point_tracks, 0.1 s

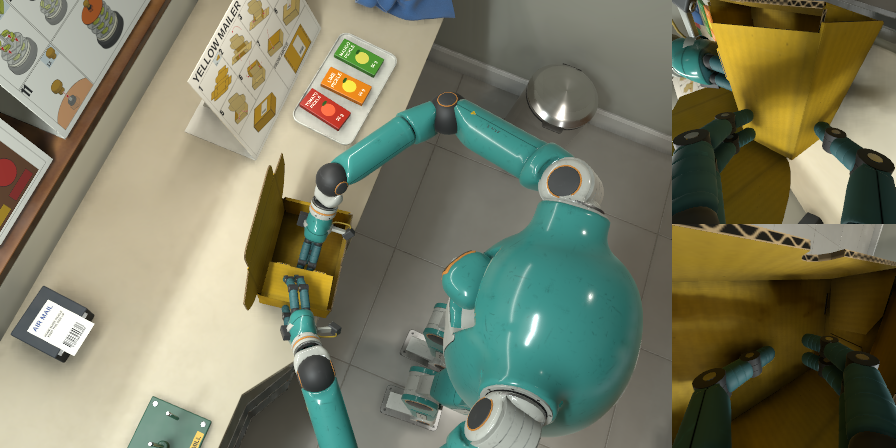R -70 92 1604, -27 80 54, -10 54 -84, 29, tips 0 -19 142, 12 27 147, -12 28 147. L -102 156 1516, -27 -56 78, -19 83 52, 66, tips 0 43 145, 12 -41 146, -12 -40 146. Base. Camera 2390, 9 -33 -94
0: (317.9, 221.6, 1.539)
1: (306.0, 256.9, 1.625)
2: (303.2, 269.4, 1.584)
3: (0.000, -0.019, 0.142)
4: (0.012, 0.027, 0.147)
5: (-0.012, 0.028, 0.147)
10: (301.1, 332.2, 1.422)
11: (285.1, 309.8, 1.539)
12: (291.4, 279.1, 1.494)
13: (0.000, 0.043, 0.145)
14: (0.012, -0.041, 0.146)
15: (-0.012, -0.040, 0.146)
base: (0.000, 0.000, 0.000)

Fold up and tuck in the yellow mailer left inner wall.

0: (317.8, 222.8, 1.553)
1: (307.3, 253.7, 1.652)
2: (302.4, 274.3, 1.585)
3: (0.000, -0.051, 0.147)
4: (0.012, 0.028, 0.147)
10: (302.9, 326.7, 1.424)
11: (284.8, 308.3, 1.539)
12: (291.2, 278.7, 1.506)
13: (0.000, 0.037, 0.145)
14: (0.012, -0.037, 0.146)
15: (-0.012, -0.035, 0.146)
